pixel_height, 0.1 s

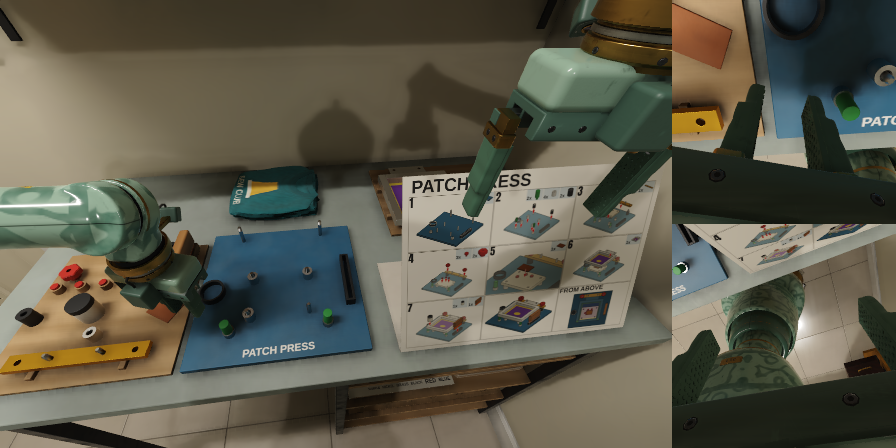R 192 165 196, 0 100 0, 100 0 -1, 110. L -249 412 219, 1 100 0, 98 -1 -19, 31. Base. Camera 490, 0 71 71, 100 0 0

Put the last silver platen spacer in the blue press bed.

R537200325 L152309077499493501500 B500500500
